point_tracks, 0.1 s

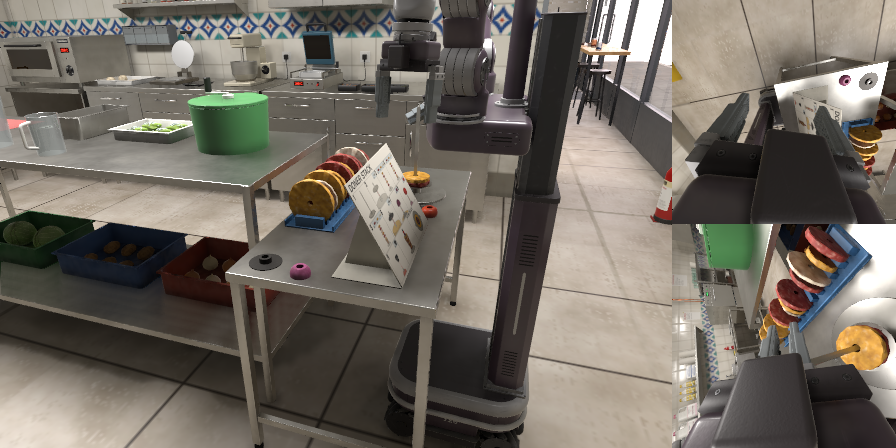R 283 -399 1696, -87 47 13, 41 57 71, 18. L 127 -203 823, -3 94 33, -75 -24 62, 94. Base. Camera 1328, -3 -91 -41
0: (438.2, 101.5, 1.681)
1: (408.2, 113.8, 1.683)
2: (411.1, 121.2, 1.709)
10: (410.2, 42.2, 0.783)
11: (379.3, 109.8, 0.858)
12: (431.7, 115.5, 0.788)
base: (0.000, 0.000, 0.000)

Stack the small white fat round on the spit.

0: (424.3, 87.7, 1.645)
1: (395.2, 104.4, 1.655)
2: (398.8, 110.5, 1.684)
10: (409.9, 42.2, 0.782)
11: (379.1, 109.9, 0.858)
12: (431.4, 115.6, 0.787)
